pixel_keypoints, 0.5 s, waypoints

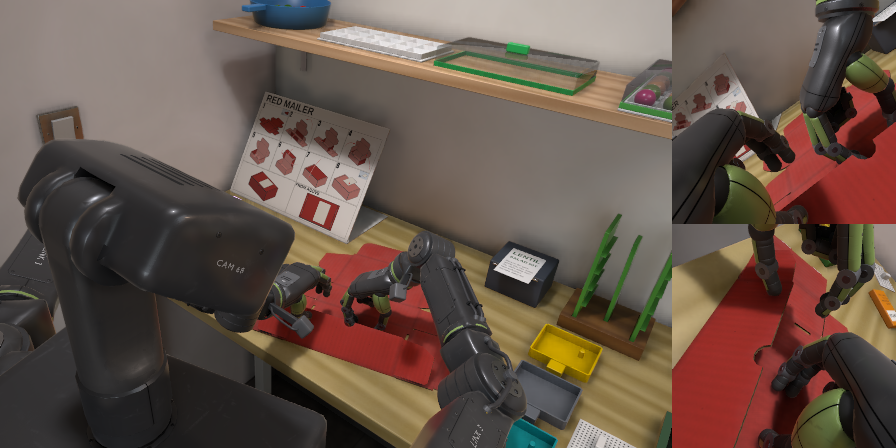R 58 197 1062, -4 86 51, -89 -27 38, 36, tips 15 21 124, 23 71 125, 6 74 125, -10 40 67, -22 39 60. L -41 152 1034, 24 52 82, -48 80 -37, 39, tips 13 -21 124, 24 -75 125, 6 -75 125, -10 -40 66, -21 -39 60. Base. Camera 715, 6 -86 -50

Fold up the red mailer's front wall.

R531585509543666504514651508t500500500i502517502m500498500r500500499l500500500 L460576510470637509485599509t500500501i500500500m500500500r500500500l501500499 B500500500
